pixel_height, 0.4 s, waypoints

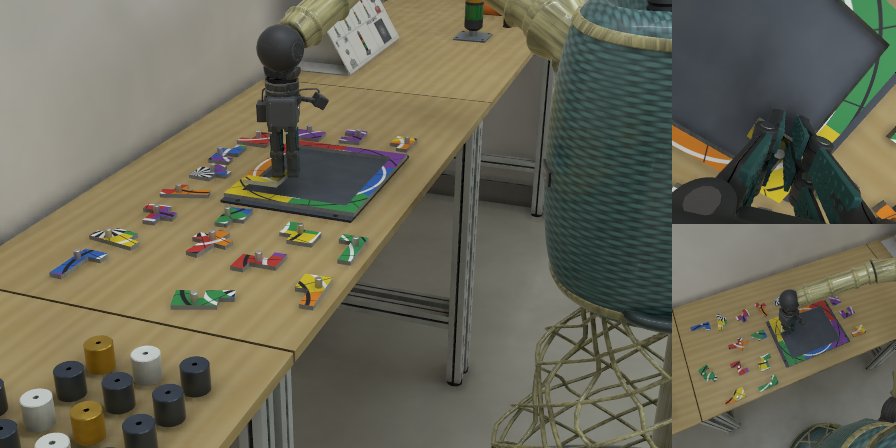R -104 689 1724, 1 100 -1, -5 -1 -100, 11. Base. Camera 747, 0 43 90, 100 1 0

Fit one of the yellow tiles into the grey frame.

R285167054500500501496 B500500500
